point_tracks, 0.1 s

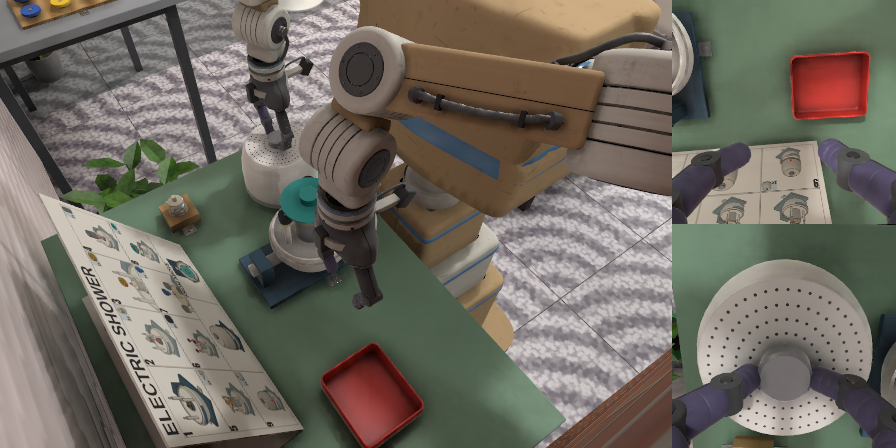R -113 -165 985, 0 59 81, 56 67 -49, 28, tips 0 -22 145, 0 23 146. L 11 72 661, 0 59 81, 55 67 -50, 44, tips 0 31 146, 0 -30 147. Base. Camera 831, 0 -60 -80
0: (268.0, 83.7, 0.889)
1: (268.2, 127.8, 0.997)
2: (281.1, 142.9, 0.974)
3: (0.000, -0.022, 0.145)
4: (0.000, 0.023, 0.146)
10: (345.1, 223.8, 0.564)
11: (358.4, 298.9, 0.645)
12: (330.1, 262.2, 0.677)
13: (0.000, 0.031, 0.146)
14: (0.000, -0.030, 0.147)
base: (0.000, 0.000, 0.000)

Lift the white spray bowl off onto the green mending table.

0: (268.3, 84.1, 0.890)
1: (270.2, 130.6, 0.994)
2: (279.1, 140.9, 0.978)
3: (0.000, 0.012, 0.127)
4: (0.000, -0.026, 0.115)
10: (345.1, 223.8, 0.564)
11: (358.5, 299.0, 0.645)
12: (330.0, 262.0, 0.677)
